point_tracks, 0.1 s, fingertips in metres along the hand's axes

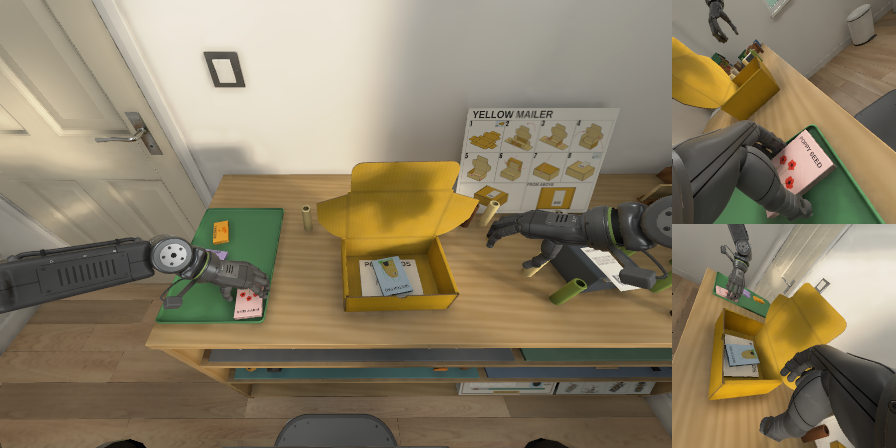R 322 53 470, -11 59 80, -76 -57 32, 55, tips 12 6 104, 17 73 105, 4 73 105, -10 74 102, -23 75 91. L -210 169 597, 0 66 75, -99 10 -9, 68, tips 13 1 105, 17 -80 107, 4 -80 106, -10 -81 102, -24 -82 89. Base. Head 0 49. Camera 582, 0 -66 -75
0: (562.4, 211.1, 0.373)
1: (529.1, 264.2, 0.458)
2: (489.7, 239.7, 0.481)
3 thumb: (0.012, 0.006, 0.104)
4 index: (0.017, 0.073, 0.105)
5 middle: (0.004, 0.073, 0.105)
6 ring: (-0.010, 0.074, 0.102)
7 little: (-0.023, 0.075, 0.091)
10: (230.1, 267.9, 0.507)
11: (226.5, 297.0, 0.593)
12: (264.9, 292.3, 0.601)
13 thumb: (0.013, 0.001, 0.105)
14 index: (0.017, -0.080, 0.107)
15 middle: (0.004, -0.080, 0.106)
16 ring: (-0.010, -0.081, 0.102)
17 little: (-0.024, -0.082, 0.089)
base: (0.000, 0.000, 0.000)
head: (-0.002, 0.850)

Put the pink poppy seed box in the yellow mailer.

0: (562.2, 211.0, 0.374)
1: (529.0, 264.1, 0.458)
2: (489.5, 239.7, 0.482)
3 thumb: (0.012, 0.005, 0.104)
7 little: (-0.023, 0.076, 0.091)
10: (228.0, 269.8, 0.510)
11: (229.9, 297.8, 0.598)
12: (257.8, 294.4, 0.604)
13 thumb: (0.014, -0.023, 0.105)
14 index: (0.017, -0.074, 0.108)
15 middle: (0.004, -0.073, 0.106)
16 ring: (-0.010, -0.082, 0.102)
head: (-0.003, 0.847)
